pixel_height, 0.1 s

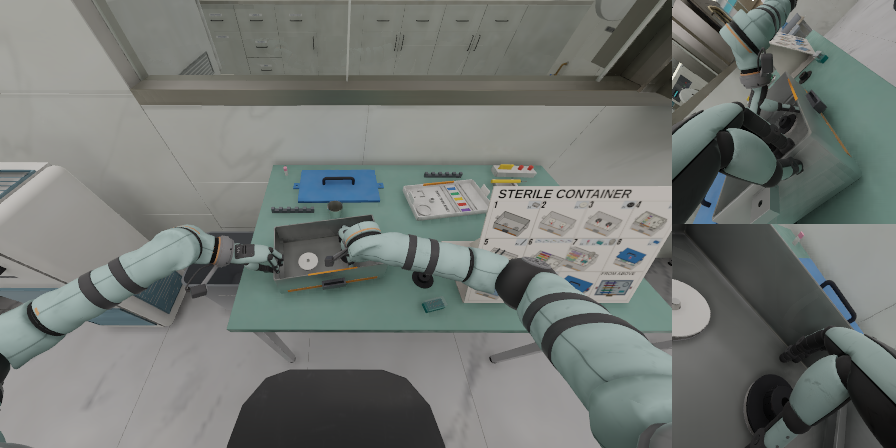R 27 561 349, 0 100 -1, -21 0 98, 81, tips 10 -21 99, 17 78 106, 4 89 103. L -151 502 258, 30 95 8, -92 31 -24, 0, tips 14 -33 104, 19 -43 106, 5 -45 105. Base. Head 0 44. Camera 579, 0 78 62, 100 0 0

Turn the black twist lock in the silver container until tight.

R345248020500472500499t502514505i500502499m499508498 L273268077500500500500t506477489i496519490m499511493 B500500500
